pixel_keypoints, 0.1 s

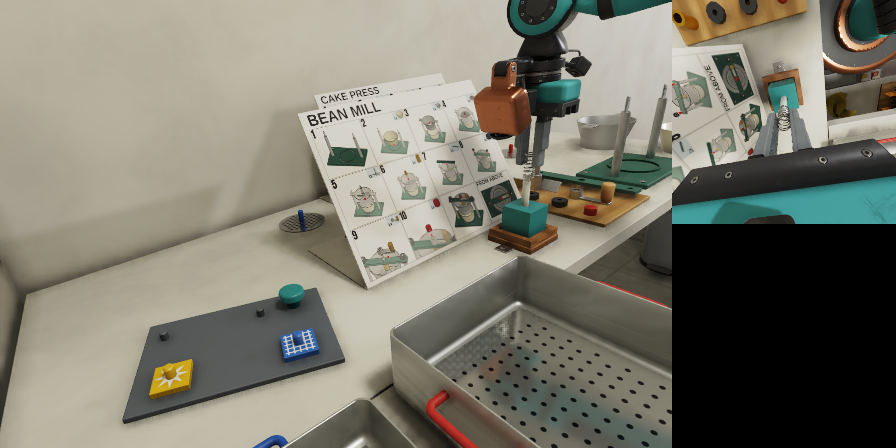R 322 -109 640, 11 91 40, 56 28 -78, 17. Camera 343, -11 -91 -40

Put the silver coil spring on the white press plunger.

R698294504682404500700409508
